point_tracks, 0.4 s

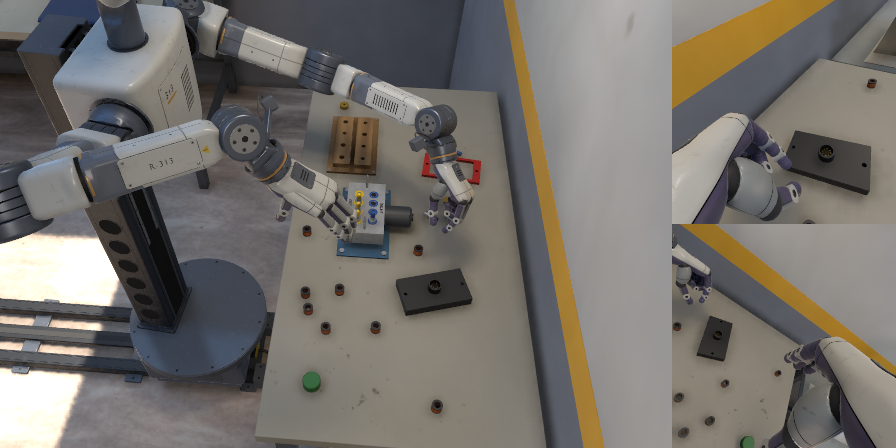R -35 -6 1003, 0 63 77, 99 13 -11, 96, tips 15 -12 123, 21 106 124, 4 106 125, -13 107 122, -28 104 102. L 230 0 1310, -29 83 47, -77 -50 40, 6, tips 15 -32 124, 16 -63 125, 6 -43 74, -10 -40 66, -21 -39 59. Base. Camera 1144, 0 -63 -77
0: (312.2, 169.7, 0.910)
1: (280.6, 215.3, 1.009)
2: (348.2, 224.2, 0.997)
3: (0.015, -0.012, 0.123)
4: (0.021, 0.106, 0.124)
5: (0.004, 0.106, 0.125)
6: (-0.013, 0.107, 0.122)
7: (-0.028, 0.104, 0.102)
10: (460.4, 175.6, 1.253)
11: (434.3, 220.0, 1.315)
12: (444.4, 225.9, 1.305)
13: (0.015, -0.032, 0.124)
14: (0.016, -0.063, 0.125)
15: (0.006, -0.043, 0.074)
16: (-0.010, -0.040, 0.066)
17: (-0.021, -0.039, 0.059)
base: (0.000, 0.000, 0.000)

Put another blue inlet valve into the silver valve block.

0: (312.9, 169.9, 0.911)
1: (281.2, 215.5, 1.009)
2: (348.8, 224.4, 0.997)
10: (457.4, 166.0, 1.279)
11: (432.5, 210.4, 1.341)
12: (445.1, 216.3, 1.332)
13: (0.015, -0.028, 0.124)
14: (0.016, -0.066, 0.125)
17: (-0.021, -0.040, 0.059)
